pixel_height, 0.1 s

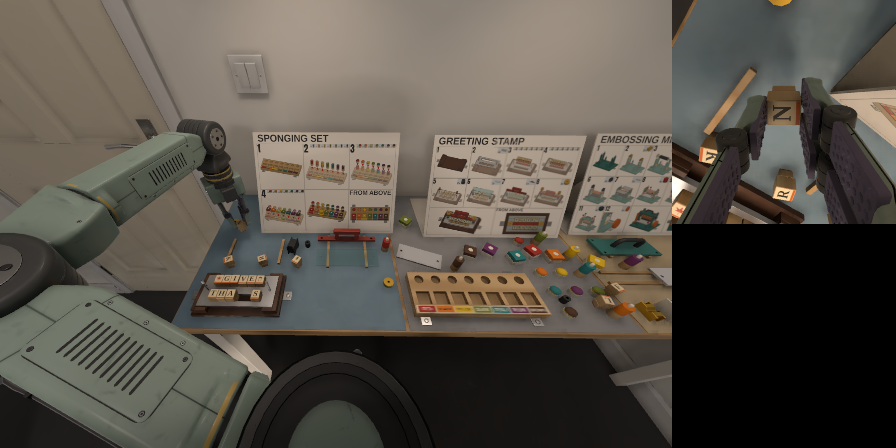R -283 458 464, 0 100 0, 79 0 62, 23. Base. Head 0 46. Camera 540, 0 72 70, 100 0 0

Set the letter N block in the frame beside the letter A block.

R234212115500504500495 B500500500
